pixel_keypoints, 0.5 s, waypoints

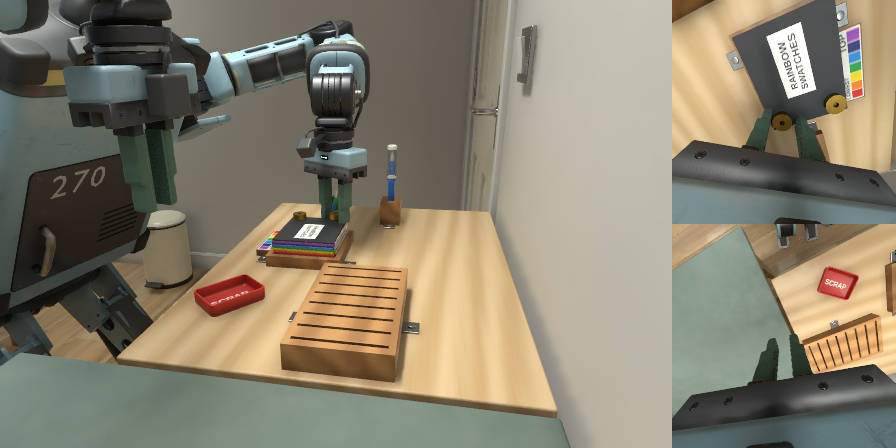R -176 -28 455, 2 94 34, 39 -32 86, 17. L -1 -18 841, 1 95 33, -71 -22 67, 33. Base. Camera 320, -2 -94 -33

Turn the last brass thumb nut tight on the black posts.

R299263500 L497385500492481491504487509
